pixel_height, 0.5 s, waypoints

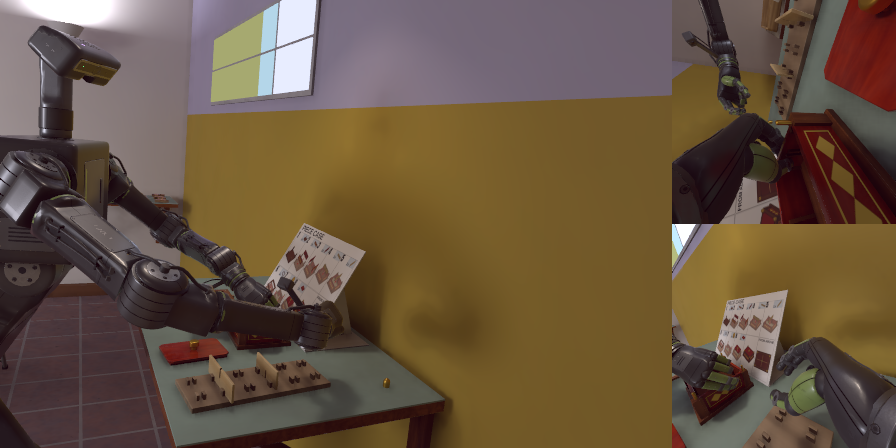R -24 411 1114, -38 60 71, 68 -34 65, 30, tips 15 25 124, 24 70 126, 6 70 126, -10 40 66, -22 39 60. L -123 486 1269, 62 76 19, -39 9 92, 2, tips 14 -38 124, 22 -55 126, 4 -56 125, -10 -41 66, -22 -39 60. Base. Camera 535, 1 15 99, 100 -10 0

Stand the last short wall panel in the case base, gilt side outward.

R307324124500500500499t500500500i500500500m500501500r500500499l501500500 L270327050501500499518t501511500i501489500m501490500r500500500l500500500 B500500500
